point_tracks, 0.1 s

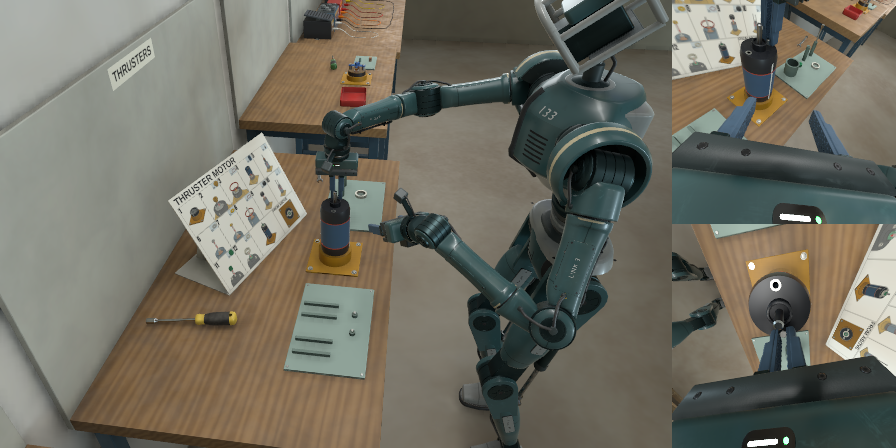R 2 -83 1417, -1 80 60, -100 -4 5, 9. L 129 0 1289, -37 -8 92, 90 -25 35, 75. Base. Camera 990, 0 -80 -60
0: (336.0, 154.9, 1.344)
1: (340.9, 193.2, 1.416)
2: (330.4, 192.8, 1.417)
10: (410.7, 226.9, 1.178)
11: (402.6, 218.3, 1.306)
12: (369.7, 227.8, 1.273)
base: (0.000, 0.000, 0.000)

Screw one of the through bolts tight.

0: (337.1, 155.3, 1.345)
1: (340.9, 194.7, 1.412)
2: (332.6, 191.9, 1.423)
10: (410.8, 226.8, 1.178)
11: (402.7, 218.3, 1.306)
12: (369.8, 227.7, 1.273)
